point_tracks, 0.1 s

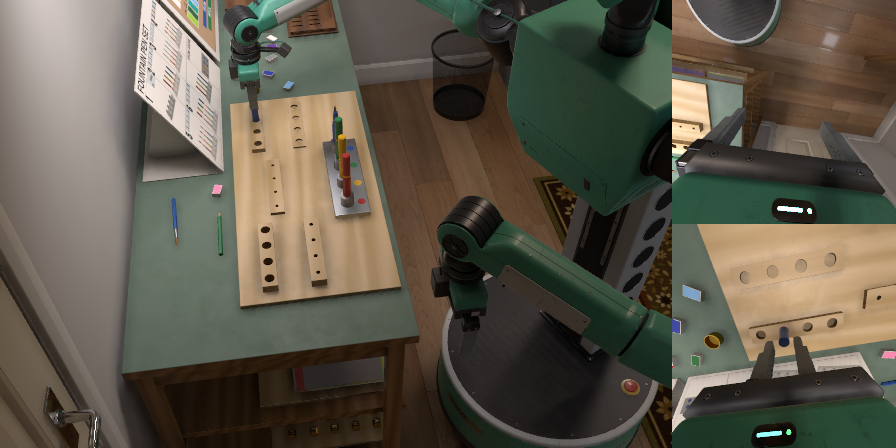R -203 -306 1845, 4 68 73, 13 72 -68, 28. L 193 147 1196, 4 68 73, 13 73 -68, 110. Base. Camera 1230, -4 -68 -73
0: (246.2, 57.3, 1.757)
1: (251.8, 92.4, 1.861)
2: (252.8, 104.5, 1.828)
10: (462.9, 267.8, 1.108)
11: (466.2, 350.0, 1.152)
12: (447.0, 283.7, 1.240)
base: (0.000, 0.000, 0.000)

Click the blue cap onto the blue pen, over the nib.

0: (246.3, 58.2, 1.759)
1: (251.8, 93.2, 1.863)
2: (252.8, 105.3, 1.830)
10: (462.6, 267.9, 1.108)
11: (465.8, 350.0, 1.152)
12: (446.7, 283.7, 1.240)
